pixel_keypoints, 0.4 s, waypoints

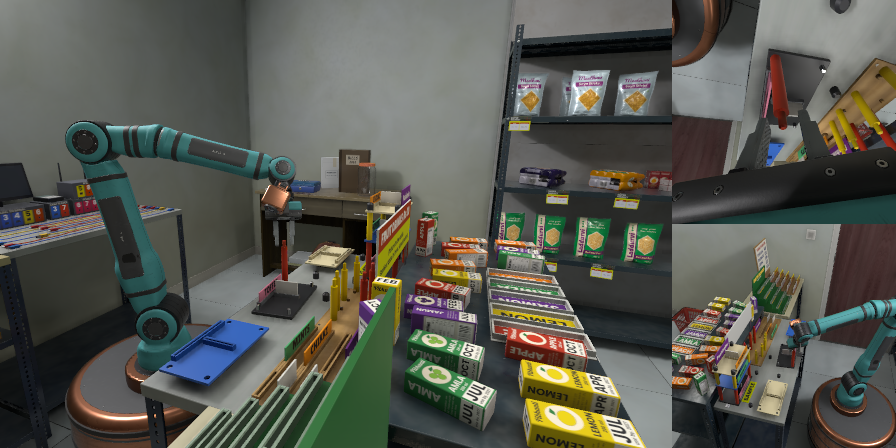R -158 54 1109, 6 98 -20, 99 -3 17, 34. Base. Camera 458, 1 -97 -24

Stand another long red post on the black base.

R468450477464506465482505472 B500500500
